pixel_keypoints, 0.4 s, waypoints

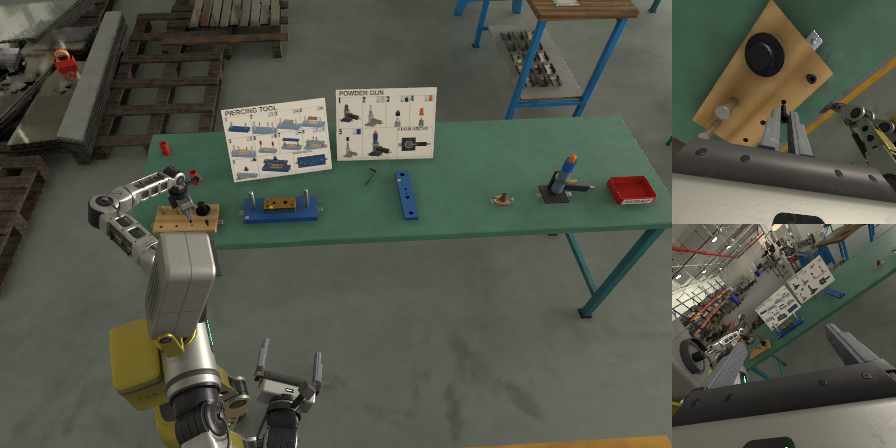R -98 281 1071, 4 -65 76, 93 31 21, 110. L -557 -35 1839, 1 61 79, 54 66 -52, 11. Base. Camera 1518, -1 -61 -79

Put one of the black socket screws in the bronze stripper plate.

L381438475388475477387469475 B500500500
